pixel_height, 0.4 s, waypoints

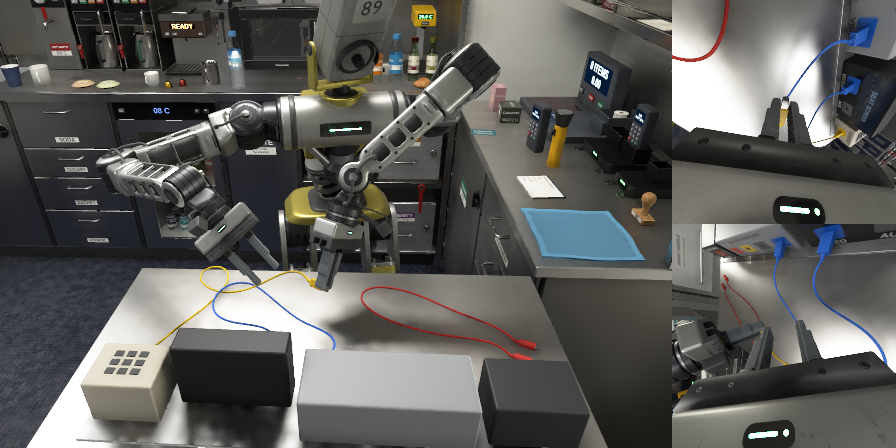R -140 551 752, 66 69 -30, -75 55 -38, 33. L -31 598 776, -28 87 -40, -50 -49 -71, 12. Base. Camera 676, -1 52 86, 100 1 0

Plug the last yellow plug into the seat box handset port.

R288276102519468472500 L326285080491514507488 B500500500
